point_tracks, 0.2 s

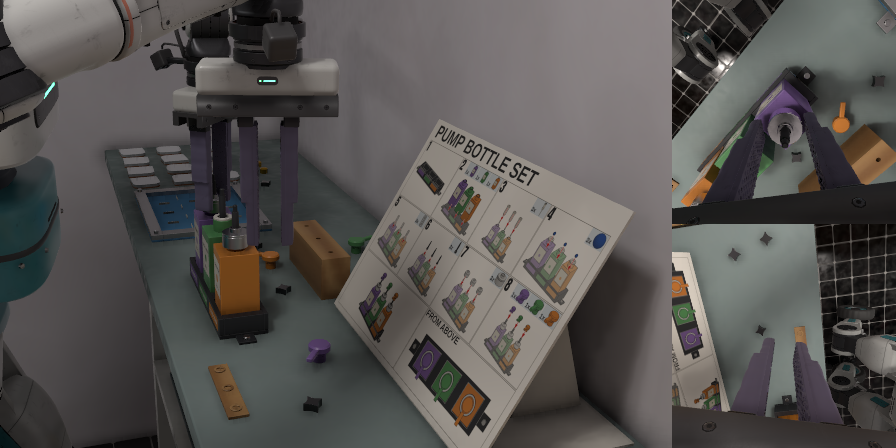R -65 7 822, -1 94 33, -100 0 -5, 21. L -180 -39 1226, -2 94 33, 35 -30 89, 43. Base. Camera 509, 2 -94 -33
0: (267.7, 109.2, 0.783)
1: (290.2, 229.5, 0.823)
2: (248.2, 229.7, 0.821)
10: (209.7, 115.7, 1.186)
11: (222.4, 190.3, 1.254)
12: (201.6, 202.2, 1.198)
base: (0.000, 0.000, 0.000)

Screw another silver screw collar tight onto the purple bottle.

0: (267.6, 109.2, 0.783)
1: (290.1, 229.5, 0.823)
2: (248.1, 229.7, 0.821)
10: (209.6, 115.7, 1.186)
11: (219.2, 192.1, 1.246)
12: (204.9, 200.3, 1.207)
